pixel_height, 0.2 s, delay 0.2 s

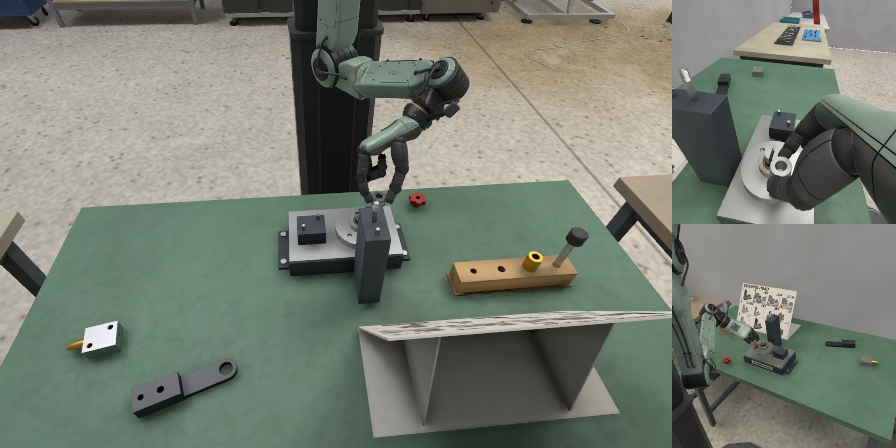R 99 536 580, -1 85 -53, -100 0 3, 12, tips 20 35 148, 20 78 150, 8 54 76, -13 52 67. Base. Camera 677, 1 73 68, 100 -2 0

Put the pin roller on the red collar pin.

R378196135500500500488t501509498i501491498m500500500r500500500
